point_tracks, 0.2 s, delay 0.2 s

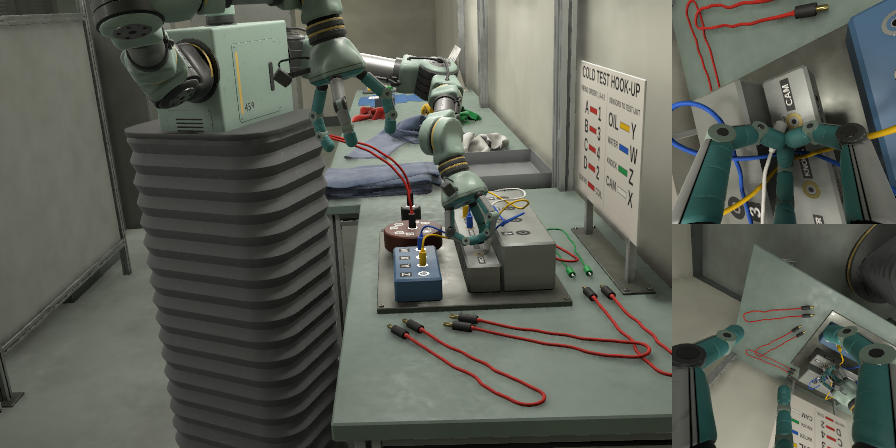R 31 -138 1105, 28 95 13, 16 -18 97, 100, tips 0 -58 147, 50 29 147, -50 29 146. L 293 40 1404, 33 93 -19, -95 32 -7, 0, tips 0 10 128, 6 -3 127, -7 -2 126. Base. Camera 561, -8 -95 -29
0: (333.4, 59.2, 1.089)
1: (349.6, 136.8, 1.047)
2: (359.6, 132.4, 1.163)
3: (0.000, -0.058, 0.147)
4: (0.050, 0.029, 0.147)
5: (-0.050, 0.029, 0.146)
10: (460.4, 187.7, 1.427)
11: (477.4, 244.7, 1.404)
12: (486.9, 241.4, 1.405)
13: (0.000, 0.010, 0.128)
14: (0.006, -0.003, 0.127)
15: (-0.007, -0.002, 0.126)
base: (0.000, 0.000, 0.000)

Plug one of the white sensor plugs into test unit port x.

0: (333.4, 59.2, 1.089)
1: (349.6, 136.8, 1.046)
2: (359.7, 132.4, 1.163)
10: (459.4, 180.1, 1.426)
11: (476.3, 237.0, 1.403)
12: (485.7, 233.8, 1.404)
13: (0.000, 0.010, 0.130)
14: (0.006, -0.004, 0.129)
15: (-0.006, -0.004, 0.129)
